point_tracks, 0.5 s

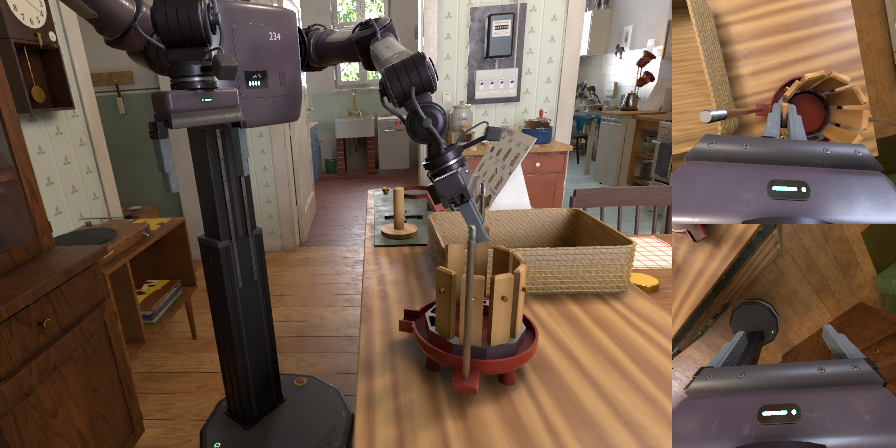R -188 -72 613, 6 95 31, -65 27 -71, 110. L 248 15 710, 48 87 11, -37 31 -88, 9. Base. Camera 447, -6 -95 -31
0: (194.6, 89.4, 0.575)
1: (243.4, 166.7, 0.659)
2: (166.7, 183.4, 0.567)
10: (448.4, 169.6, 0.697)
11: (479.0, 234.5, 0.698)
12: (480.1, 228.9, 0.723)
base: (0.000, 0.000, 0.000)

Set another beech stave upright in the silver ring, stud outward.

10: (448.8, 170.2, 0.699)
11: (479.4, 234.0, 0.703)
12: (480.2, 230.2, 0.721)
